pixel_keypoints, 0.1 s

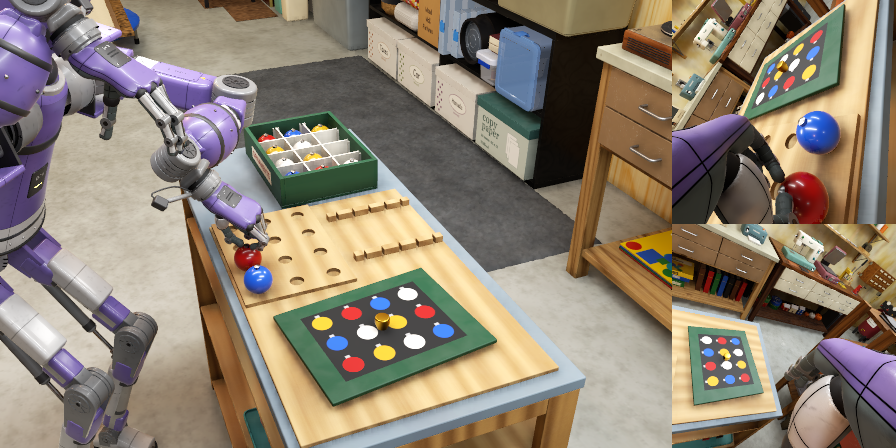R -268 -122 992, 2 85 53, 96 13 -26, 96, tips 15 -12 123, 21 106 124, 4 106 125, -13 107 122. L -168 46 1370, 16 71 69, -91 -16 38, 5, tips 17 -33 106, 18 -62 108, 6 -43 74, -10 -40 66. Base. Camera 825, -2 -85 -53

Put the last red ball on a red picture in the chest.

R292243500 L396467500408534500417536501t500499501i500502500m500500500r500500500
